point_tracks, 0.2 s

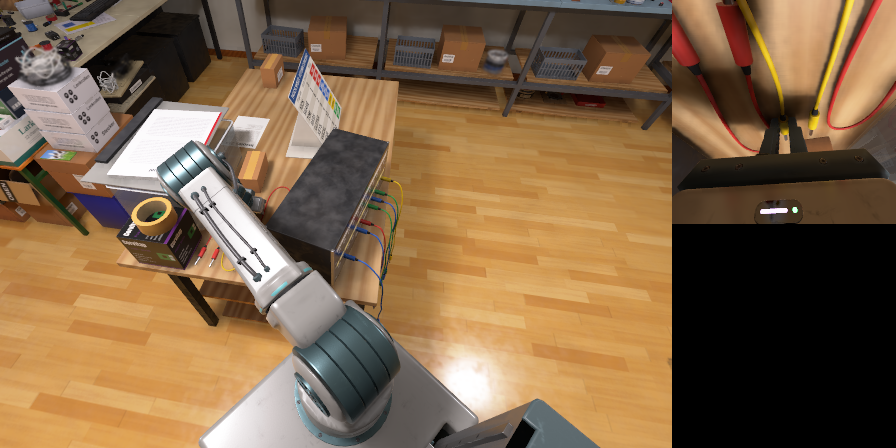R -274 -50 1128, 8 14 99, -98 -16 11, 12. Base. Head -44 52. Camera 1615, 0 -62 -79
0: (242.3, 200.9, 1.010)
1: (259.4, 209.0, 1.127)
2: (250.4, 207.5, 1.130)
base: (0.000, 0.000, 0.000)
head: (-0.771, 0.905)

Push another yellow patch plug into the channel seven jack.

0: (239.7, 193.0, 0.982)
1: (255.8, 201.9, 1.100)
2: (250.1, 201.0, 1.102)
